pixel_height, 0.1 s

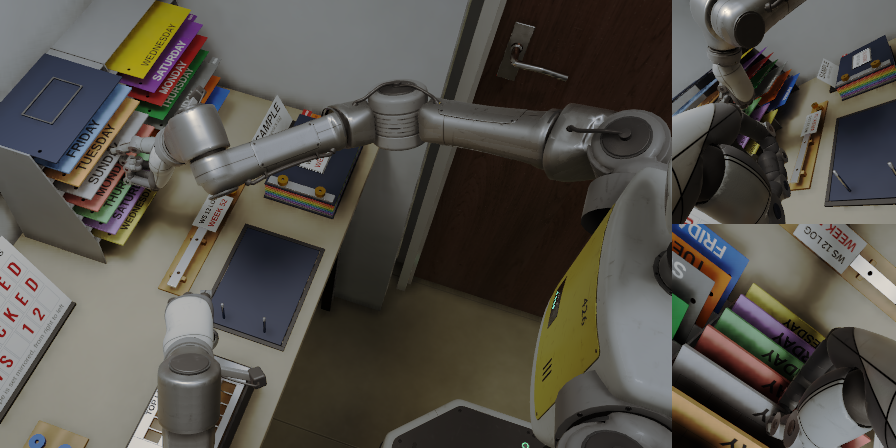R -317 929 775, -93 20 30, 19 98 -6, 0, tips 18 45 133, 18 58 135, 7 47 75, -11 44 67. L -135 968 458, -5 96 26, 20 27 -94, 0, tips 25 -66 94, 24 -60 109, 6 -43 69, -11 -41 63. Base. Camera 1128, 6 82 57, 100 -8 0

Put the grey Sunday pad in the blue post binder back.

R128156200502500505501t505539476i509460474m500500497r500500497 L201330161t499500510i499508466m500500500r500500500 B500500500
